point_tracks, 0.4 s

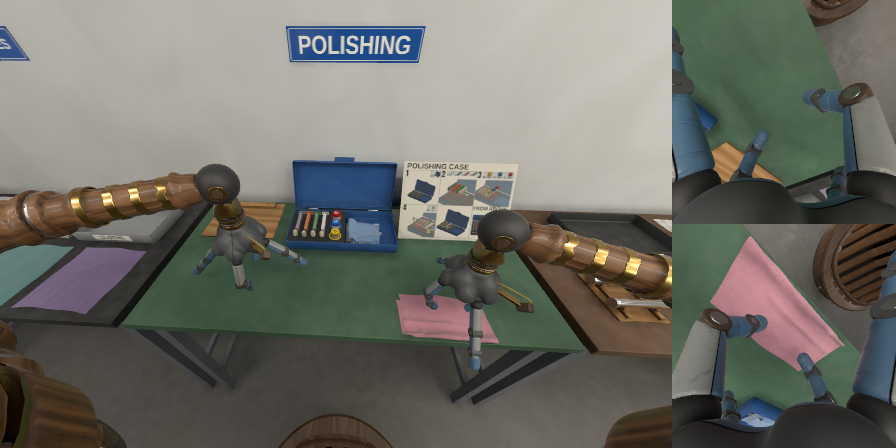R 318 224 615, 0 75 66, -100 -5 7, 70, tips 0 -45 179, 146 0 158, 0 45 179, -146 0 158. L -238 132 640, 0 75 66, 10 66 -75, 78, tips 0 49 179, 146 0 157, 0 -49 178, -146 0 158. Base. Camera 1499, 0 -75 -66
0: (468.0, 279.2, 0.535)
1: (468.0, 306.0, 0.612)
2: (434.1, 303.5, 0.618)
3: (0.000, -0.045, 0.179)
4: (0.146, 0.000, 0.158)
5: (0.000, 0.045, 0.179)
6: (-0.146, 0.000, 0.158)
10: (239.9, 239.6, 0.561)
11: (248.6, 283.9, 0.604)
12: (254.5, 255.9, 0.677)
13: (0.000, 0.049, 0.179)
14: (0.146, 0.000, 0.157)
15: (0.000, -0.049, 0.178)
16: (-0.146, 0.000, 0.158)
base: (0.000, 0.000, 0.000)

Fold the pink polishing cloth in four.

0: (460.3, 290.2, 0.562)
1: (461.5, 314.8, 0.638)
2: (428.8, 312.0, 0.645)
5: (0.000, 0.045, 0.178)
10: (239.9, 239.5, 0.561)
11: (248.5, 283.8, 0.604)
12: (254.5, 255.8, 0.677)
14: (0.145, 0.000, 0.158)
